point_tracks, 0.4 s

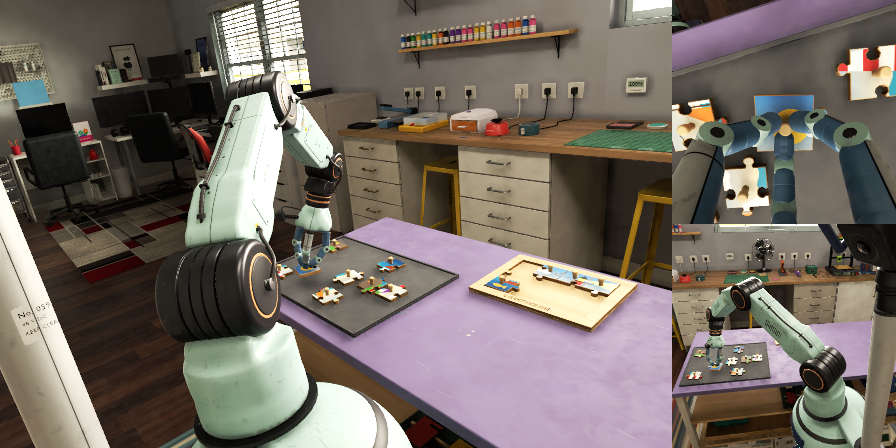R -74 97 1226, -18 96 23, 13 -21 97, 8, tips 0 -11 146, 11 7 147, -10 6 146. Base. Camera 1379, -13 -93 -34
0: (313.9, 215.6, 1.198)
1: (304.8, 262.6, 1.212)
2: (306.9, 259.4, 1.239)
3: (0.000, -0.011, 0.146)
4: (0.011, 0.007, 0.147)
5: (-0.010, 0.006, 0.146)
base: (0.000, 0.000, 0.000)

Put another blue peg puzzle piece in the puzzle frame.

0: (353.0, 208.2, 1.160)
1: (340.9, 253.3, 1.197)
2: (345.5, 251.3, 1.213)
3: (0.000, -0.007, 0.145)
4: (0.006, 0.004, 0.144)
5: (-0.006, 0.003, 0.144)
